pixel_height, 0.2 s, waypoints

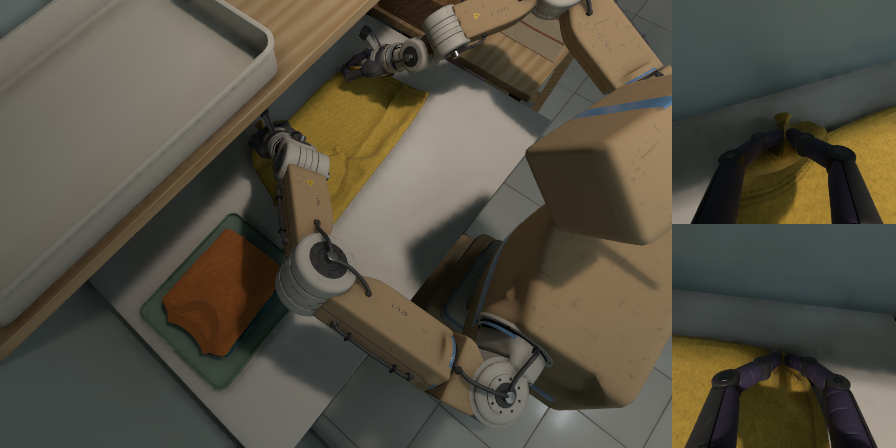R -21 801 722, -66 61 44, 56 0 83, 1, tips 0 -10 144, 0 8 144. L -213 779 527, -42 62 67, 85 1 52, 0, tips 0 9 144, 0 -7 143. Base. Camera 826, -6 93 35, 100 6 0

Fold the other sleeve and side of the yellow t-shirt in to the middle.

R348065029501500501499t500512494i500483492 L267131058501496501500t500471481i500539470 B500500500
